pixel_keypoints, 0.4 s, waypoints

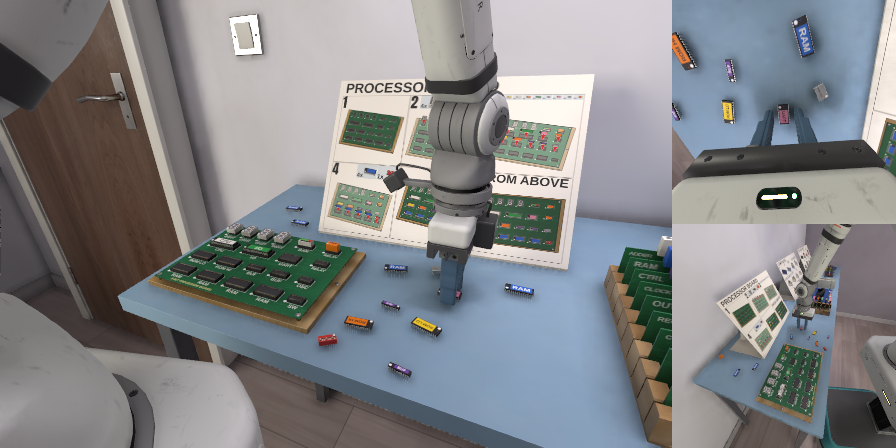R 160 88 500, 6 90 43, 48 -40 78, 29. Base. Camera 324, -6 -90 -44

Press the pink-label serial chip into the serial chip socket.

R621474500611603514617584487
